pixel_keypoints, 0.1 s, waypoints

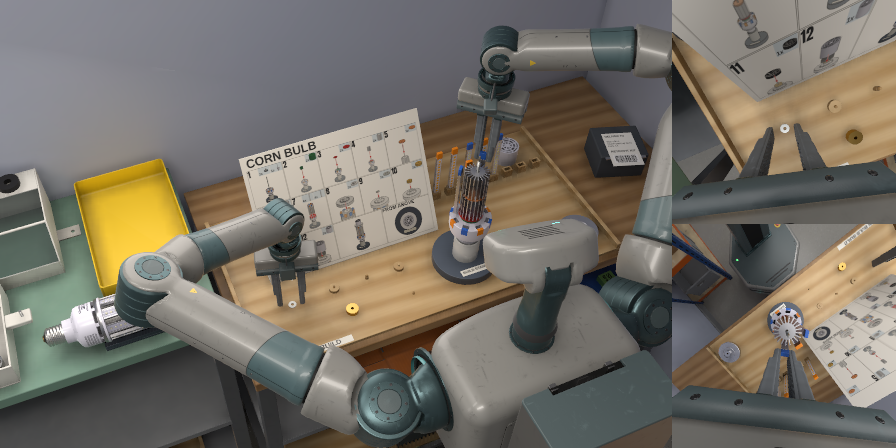R 307 -147 1651, 2 66 75, -92 -28 27, 13. L -99 163 1755, 3 66 76, 99 -10 6, 37. Base. Camera 1468, -2 -65 -76

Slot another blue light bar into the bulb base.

R653331504652398505639394504 L450559500467607500441611500 B500500500
